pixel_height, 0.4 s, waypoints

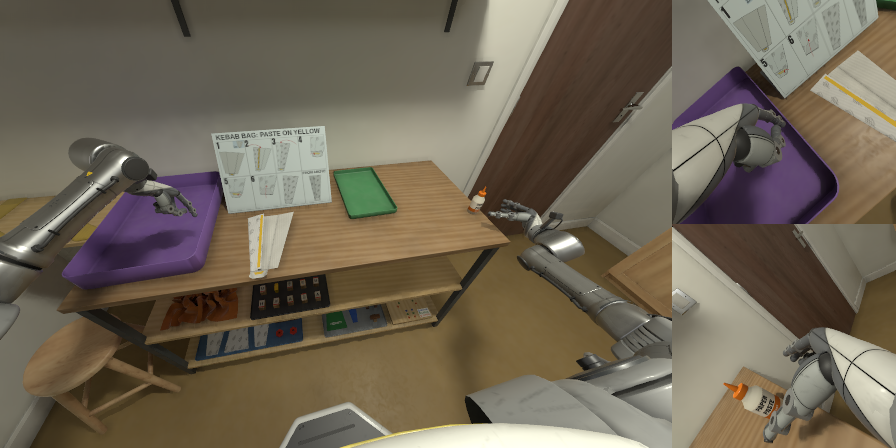R 609 541 639, -61 20 77, 80 15 59, 104, tips 9 -10 133, 25 112 135, 6 112 135, -12 113 132. L -475 465 479, 9 94 -34, 1 -34 -94, 0, tips 27 -84 102, 31 -119 131, 5 -43 69, -10 -41 64. Base. Head -14 44. Camera 602, 0 70 72, 100 0 0

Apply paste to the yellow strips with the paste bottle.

R489205057501500500479t502512500i500488500m500485500r500487500 Lt500500501i500500500m500500499r500500500 B500500500
